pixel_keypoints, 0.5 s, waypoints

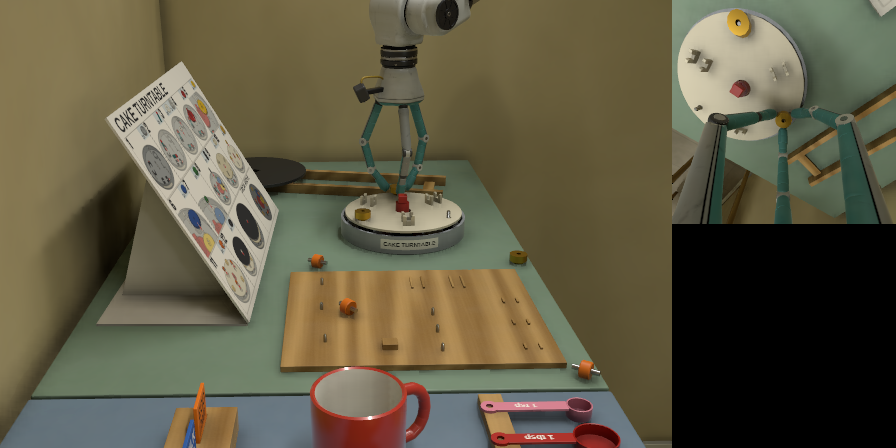R 105 -66 1333, 2 94 35, -16 -35 92, 27, tips 0 -20 199, 17 9 199, -18 8 200. Base. Camera 459, -1 -94 -35

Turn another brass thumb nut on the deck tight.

R561338500576441515544441485t500496500i504502500m496503500 B500500500
